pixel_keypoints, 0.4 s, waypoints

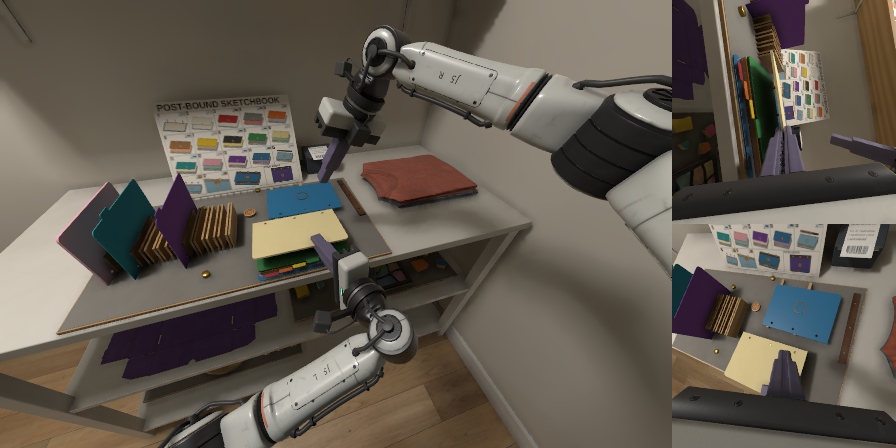R -29 -113 526, -41 56 72, 85 -6 53, 0. L -42 40 514, -49 -47 74, -4 -83 -55, 3. Base. Camera 438, 0 -75 -66

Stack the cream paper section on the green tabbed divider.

R510362500482427497492428504 L507575507481522509481530501 B500500500
